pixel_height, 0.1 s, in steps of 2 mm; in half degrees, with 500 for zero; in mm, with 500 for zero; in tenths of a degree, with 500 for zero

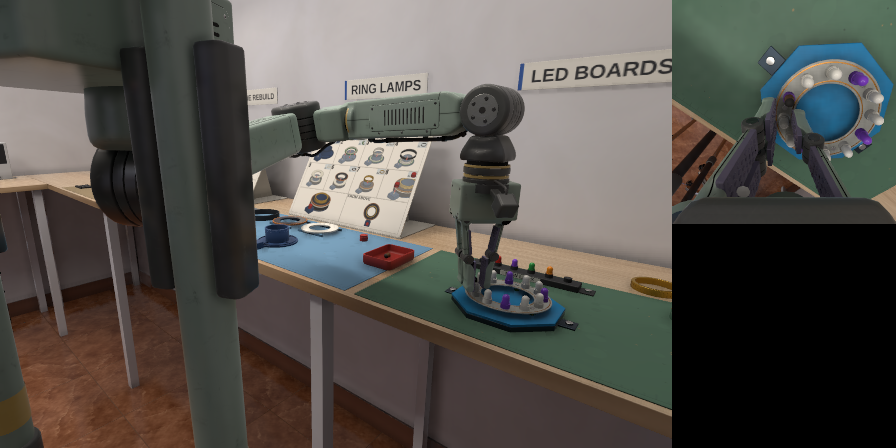R 218 223 556, 0 100 0, 100 0 1, 16. Base. Camera 1096, 0 25 97, 100 0 0

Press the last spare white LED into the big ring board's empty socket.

R475274437500500500508 B500500500
